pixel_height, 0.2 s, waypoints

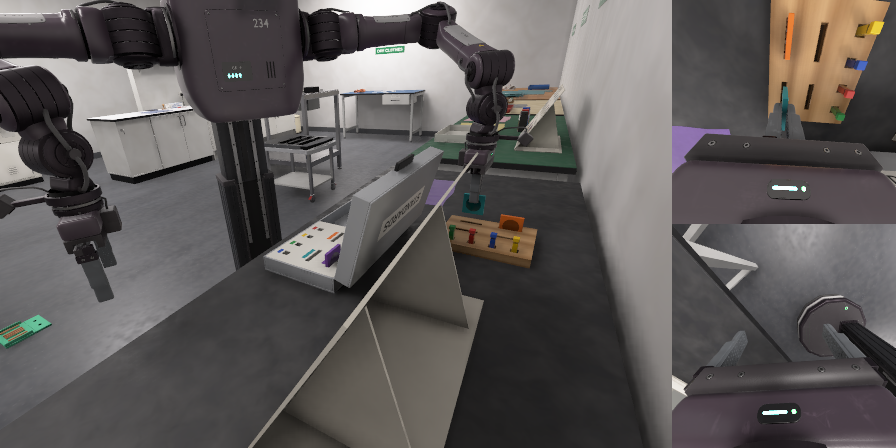R -404 294 474, 0 100 0, -49 0 87, 110. L 326 298 767, 0 100 0, -53 0 -85, 6. Base. Camera 388, -2 42 91, 100 5 0

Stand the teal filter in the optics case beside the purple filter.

R106274094500500500500 L475179137500494500494 B500500500
